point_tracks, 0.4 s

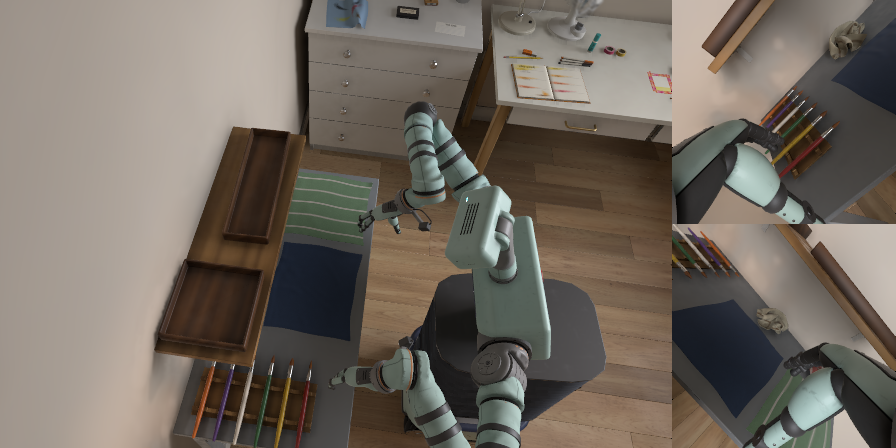R 118 15 1336, -4 55 83, -100 -8 1, 81, tips 13 -10 103, 18 89 104, 3 90 105. L 44 366 1135, -4 55 83, 100 8 -1, 81, tips 13 10 103, 18 -89 104, 3 -90 105. Base. Camera 2111, 4 -55 -83
0: (384.3, 202.3, 1.236)
1: (397.6, 230.2, 1.336)
2: (360.2, 227.0, 1.337)
3: (0.013, -0.010, 0.103)
4: (0.018, 0.089, 0.104)
5: (0.003, 0.090, 0.105)
10: (358.6, 367.2, 1.035)
11: (376.5, 385.6, 1.135)
12: (332.5, 381.7, 1.136)
13: (0.013, 0.010, 0.103)
14: (0.018, -0.089, 0.104)
15: (0.003, -0.090, 0.105)
base: (0.000, 0.000, 0.000)

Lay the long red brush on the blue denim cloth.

0: (382.2, 202.8, 1.238)
1: (395.8, 230.5, 1.337)
2: (358.4, 227.4, 1.338)
10: (356.3, 367.5, 1.037)
11: (374.5, 385.7, 1.137)
12: (330.6, 381.9, 1.138)
base: (-0.020, 0.006, -0.039)
